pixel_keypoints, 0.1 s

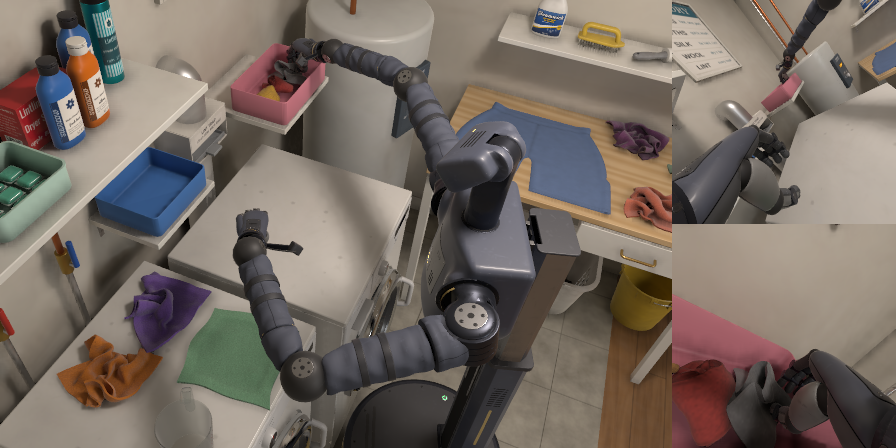R -137 -528 2033, -32 38 87, -53 -83 17, 23, tips 15 27 124, 21 65 125, 4 64 125, -13 65 122, -27 66 109. L -190 28 1553, -7 32 94, 2 95 -32, 41, tips 15 -19 124, 21 -75 126, 4 -75 126, -13 -75 122, -28 -78 110. Base. Camera 2224, 6 -70 -71

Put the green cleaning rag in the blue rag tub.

R468225498462269498454250498t500496500i500505500m500504500r500504500l500506500 L423492500425534499425496501t500500500i500500500m500500500r500500500l500501500
